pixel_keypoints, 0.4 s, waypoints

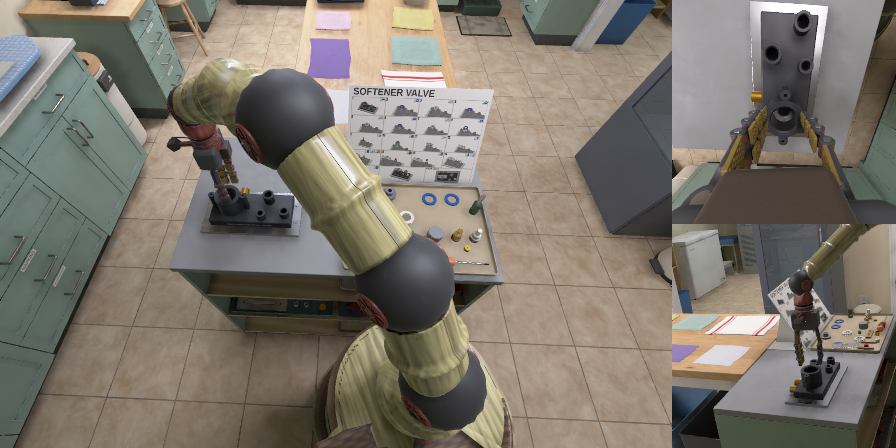R -306 -104 906, 0 52 85, 5 85 -52, 55. Camera 861, 1 -52 -86

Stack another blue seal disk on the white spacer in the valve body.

R443388498445418499454451498
